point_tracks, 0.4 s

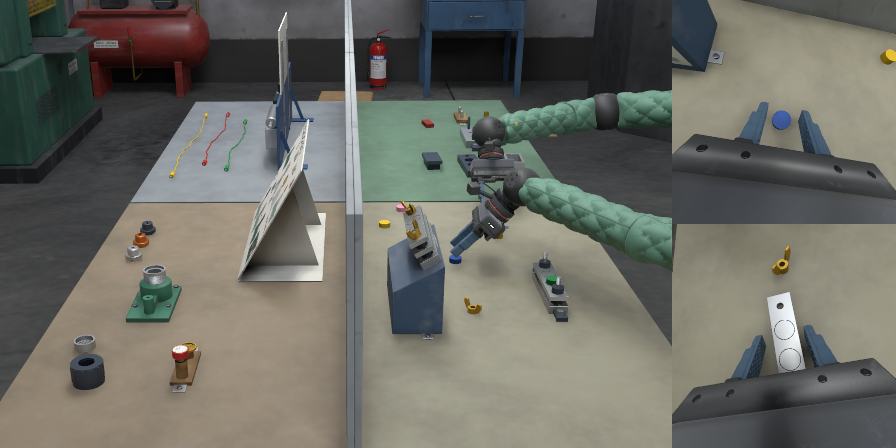R 424 -54 2285, 2 95 -33, -100 2 -2, 55. L 284 53 2020, -67 66 34, 11 -37 92, 44. Camera 1730, -1 -93 -38
0: (490.6, 161.2, 2.324)
1: (508.3, 202.6, 2.286)
2: (480.4, 203.1, 2.285)
10: (493.2, 211.7, 1.979)
11: (455.4, 240.3, 2.049)
12: (455.9, 250.9, 1.990)

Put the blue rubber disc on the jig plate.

10: (493.0, 218.3, 1.984)
11: (455.3, 246.1, 2.056)
12: (455.5, 257.0, 1.997)
